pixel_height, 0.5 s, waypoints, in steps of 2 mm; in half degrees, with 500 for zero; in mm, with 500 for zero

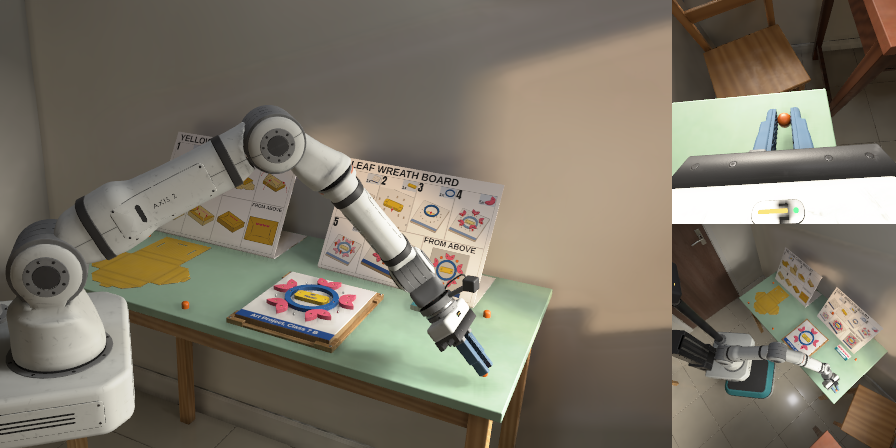R 302 665 1060, 63 71 -31, -44 0 -90, 16. Camera 1488, 1 35 94, 100 -4 0

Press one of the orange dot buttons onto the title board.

R434327430500488500494
